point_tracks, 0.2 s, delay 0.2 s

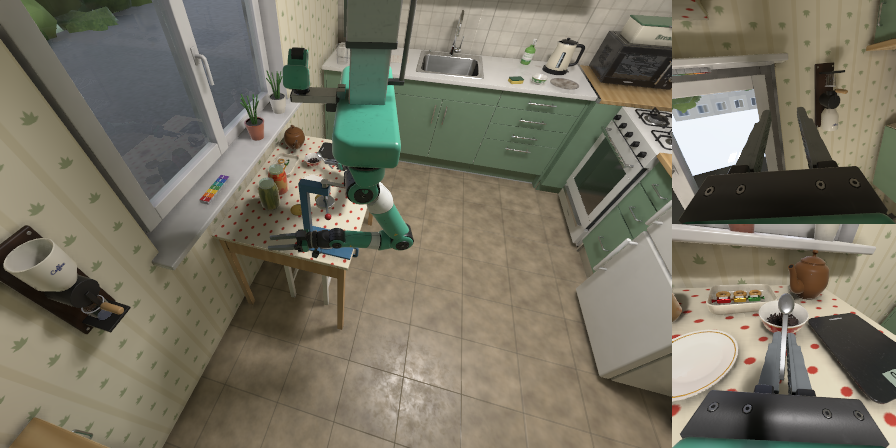R -52 -376 1812, -76 -22 62, 60 -60 53, 8. L -239 71 1128, -99 8 7, 1 75 -66, 38. Base. Camera 1174, 0 -67 -75
0: (341.8, 162.6, 1.739)
1: (325.0, 161.9, 1.805)
2: (327.9, 159.6, 1.820)
10: (302.9, 239.5, 1.119)
11: (270.4, 248.0, 1.109)
12: (272.4, 235.9, 1.147)
base: (0.000, 0.000, 0.000)

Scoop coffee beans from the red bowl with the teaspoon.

0: (346.9, 168.2, 1.714)
1: (334.4, 164.6, 1.803)
2: (337.2, 163.5, 1.811)
